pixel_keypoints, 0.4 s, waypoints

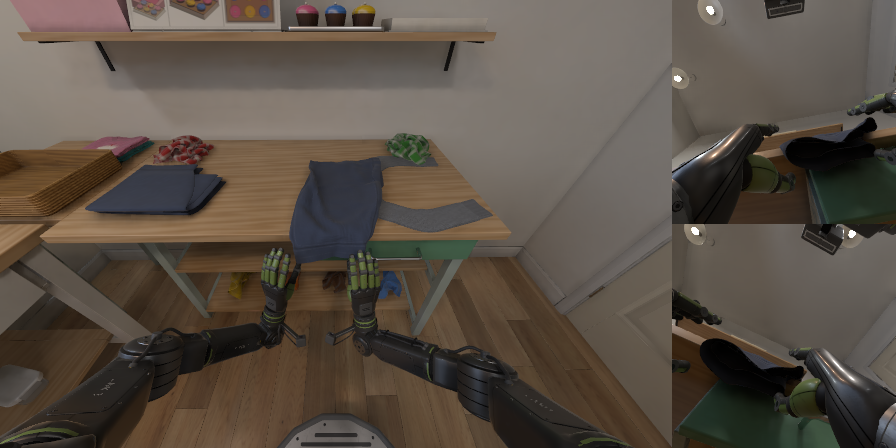R 39 109 614, -22 -88 42, 9 -45 -89, 73, tips 15 40 123, 24 125 114, 4 132 119, -15 127 112, -33 114 95. L -109 108 618, 45 -82 35, 18 47 87, 78, tips 15 -35 125, 24 -125 114, 4 -131 118, -15 -128 112, -33 -115 95. Base. Head 0 41. Camera 1263, 0 -75 -66

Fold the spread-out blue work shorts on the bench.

R521605539507550540512533533t500500500i500502499m500500500r500500500l499502498 L445597540471549530463531546t500500500i500499499m501500500r500500500 B500500500
